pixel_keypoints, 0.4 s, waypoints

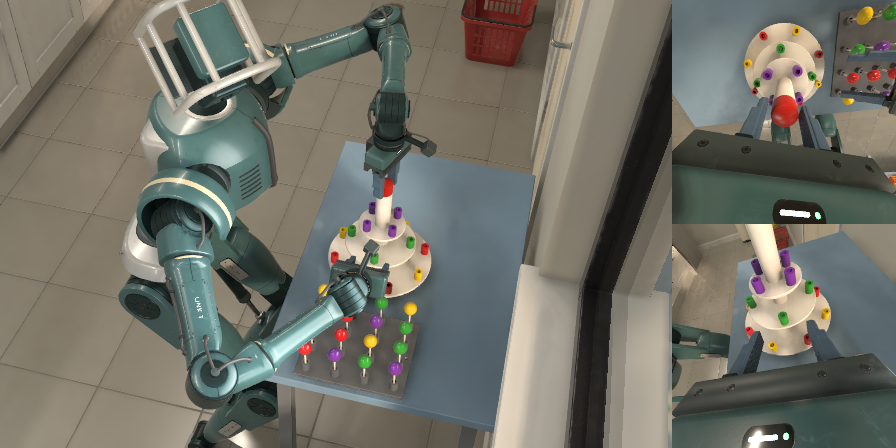R 69 87 1907, 23 -24 94, 96 21 -18, 61. L 104 -81 1921, -2 69 72, -57 59 -58, 44. Base. Camera 1577, 2 -69 -72

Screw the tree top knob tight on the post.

R519586500 L552377500552456498544426501 B500500500
